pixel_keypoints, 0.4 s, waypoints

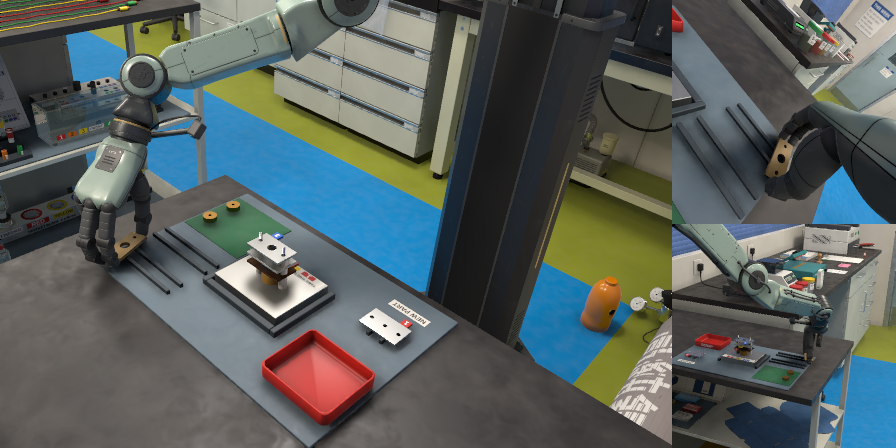R -342 30 1010, -6 83 56, -39 50 -78, 67, tips 19 12 149, 31 98 150, 8 98 150, -13 52 68. Base. Camera 641, 8 -83 -56

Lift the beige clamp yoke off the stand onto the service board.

R280432501304511495275545507t501515499i499492499m500493499r500500500 B500500500
